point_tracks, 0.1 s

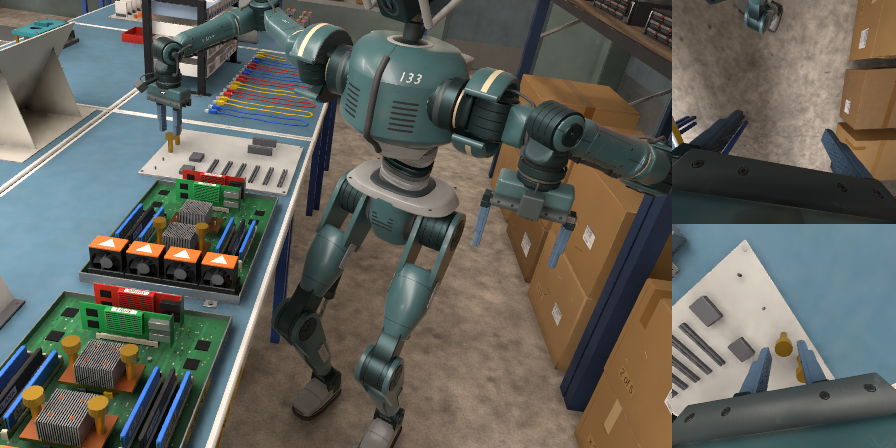R -451 -259 1549, -12 86 50, -89 -31 32, 37. L 288 39 919, -12 85 51, 93 27 -24, 110. Base. Camera 679, 12 -86 -50
0: (167.6, 84.3, 1.489)
1: (177.2, 130.3, 1.540)
2: (160.6, 124.9, 1.558)
10: (536.3, 180.7, 0.858)
11: (555.4, 258.7, 0.904)
12: (474.0, 236.1, 0.934)
base: (0.000, 0.000, 0.000)

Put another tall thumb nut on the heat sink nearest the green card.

0: (167.8, 88.5, 1.495)
1: (177.4, 134.2, 1.546)
2: (160.8, 128.8, 1.564)
10: (536.2, 180.7, 0.859)
11: (555.3, 258.7, 0.904)
12: (473.9, 236.1, 0.935)
